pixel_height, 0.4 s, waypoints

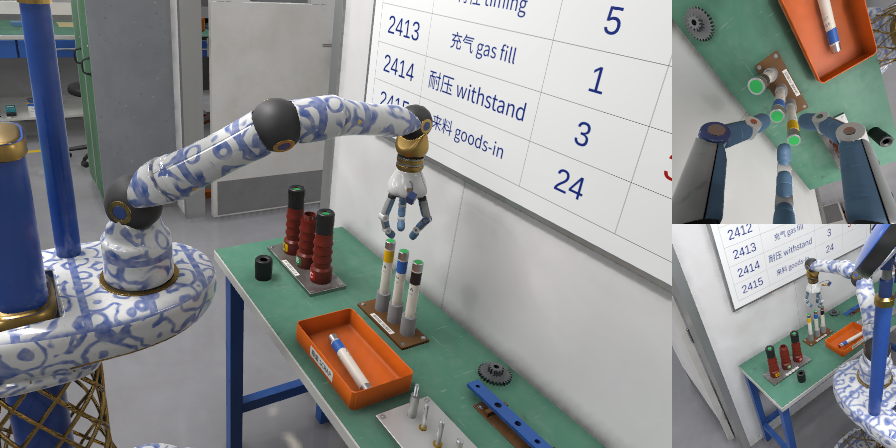R 197 577 1189, 2 100 -3, -85 3 53, 38, tips 0 -27 147, 23 14 146, -23 14 146. Base. Camera 835, 3 43 90, 100 -8 0

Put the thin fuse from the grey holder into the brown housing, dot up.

R404230254503497502499t500500500i500500500m499500501 B500501500
